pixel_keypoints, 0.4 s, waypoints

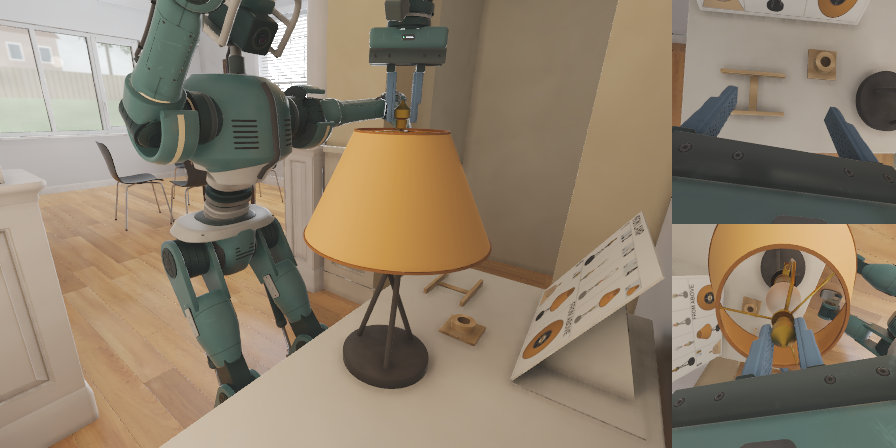R 106 -175 553, -2 94 33, -99 -6 14, 25. L 263 -24 892, 37 92 -13, -74 20 -64, 100. Base. Camera 473, 2 -95 -31

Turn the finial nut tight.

R572211501574337479558336524 L582422500587491500612478500 B500500500
